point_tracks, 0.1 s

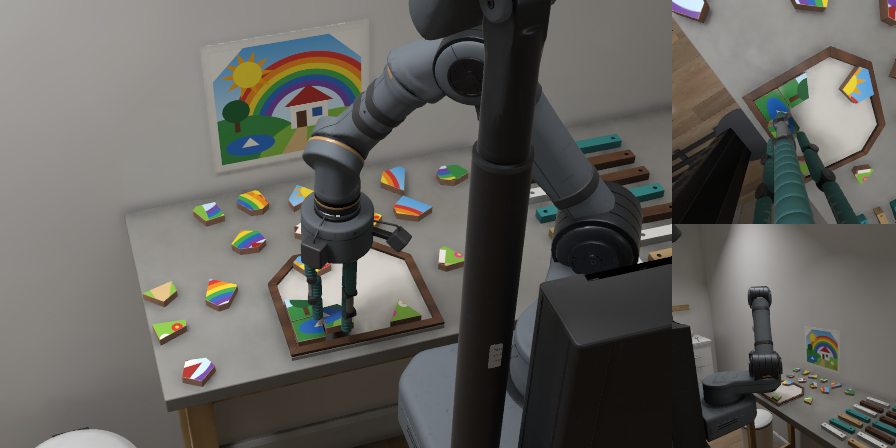R 2 128 1584, 0 76 65, -49 -57 66, 41. Base. Camera 1947, -2 -76 -64
0: (336.2, 249.2, 1.506)
1: (346.2, 322.6, 1.564)
2: (326.1, 297.0, 1.604)
base: (0.000, 0.000, 0.000)

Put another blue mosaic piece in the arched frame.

0: (336.6, 251.2, 1.509)
1: (345.0, 322.3, 1.570)
2: (328.0, 300.7, 1.604)
